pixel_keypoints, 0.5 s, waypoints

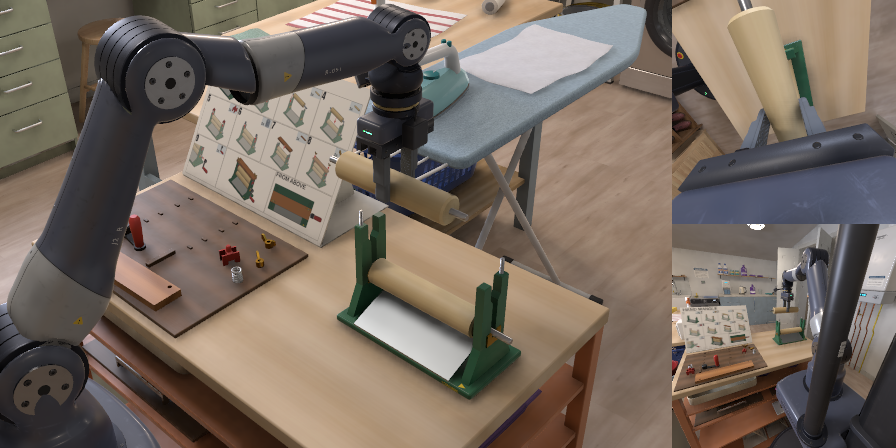R 85 -55 1173, 3 84 55, 70 -41 58, 43. Base. Camera 860, -4 -84 -55

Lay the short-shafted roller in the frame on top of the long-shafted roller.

R592385496579507499602485493 B500500500
